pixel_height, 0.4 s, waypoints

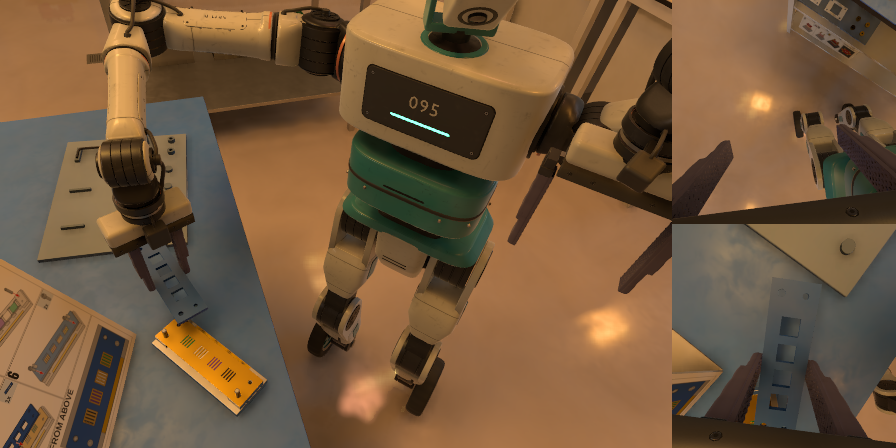R -252 678 478, 0 100 1, 78 -1 62, 54. L 329 430 357, 0 100 0, -86 0 51, 128. Base. Camera 745, 5 74 67, 100 -7 0

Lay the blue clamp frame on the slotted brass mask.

R191323068499477500491 L569255315500500500500 B500500500
